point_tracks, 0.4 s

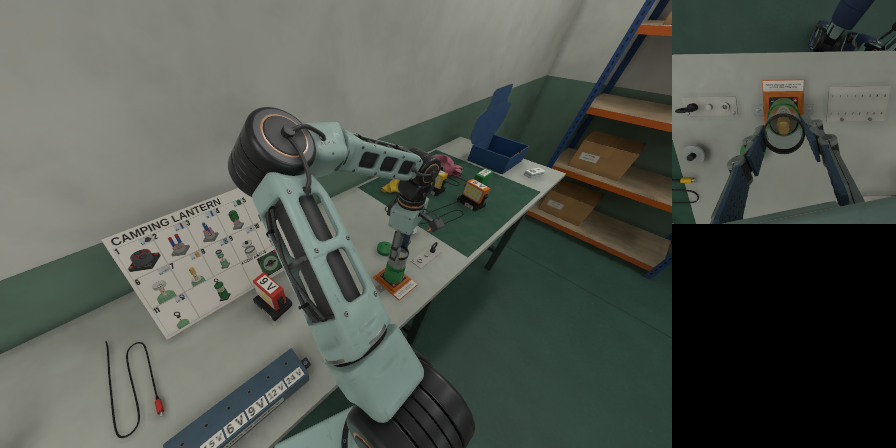R 183 84 751, 0 75 67, -60 54 -60, 52. Base. Camera 691, 0 -75 -66
0: (405.2, 220.9, 0.671)
1: (403.3, 244.6, 0.773)
2: (392.1, 259.6, 0.730)
base: (0.000, 0.000, 0.000)

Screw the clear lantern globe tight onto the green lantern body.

0: (404.4, 222.3, 0.673)
1: (408.6, 252.5, 0.754)
2: (386.0, 253.5, 0.752)
